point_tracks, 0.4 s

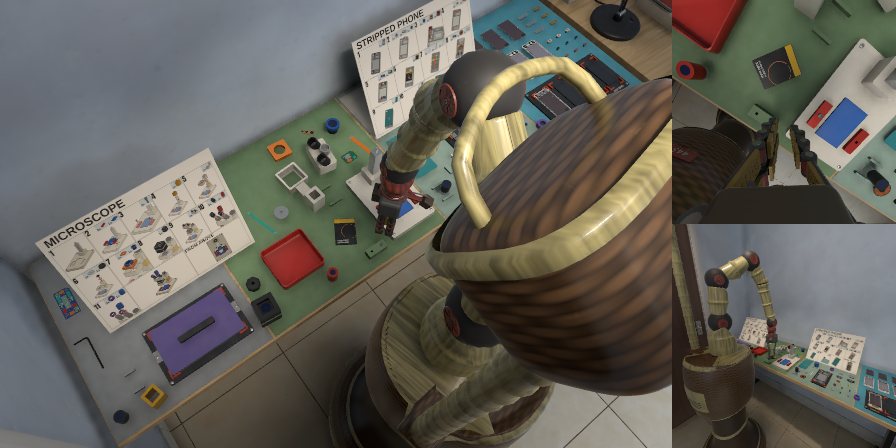R 128 2 1362, -3 46 89, 27 -85 45, 18. Base. Camera 2092, 3 -46 -89
0: (390.2, 200.8, 1.256)
1: (383.0, 230.2, 1.354)
2: (386.3, 217.7, 1.371)
base: (0.000, 0.000, 0.000)

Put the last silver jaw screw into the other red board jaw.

0: (389.5, 205.6, 1.251)
1: (386.8, 234.6, 1.349)
2: (381.0, 222.2, 1.365)
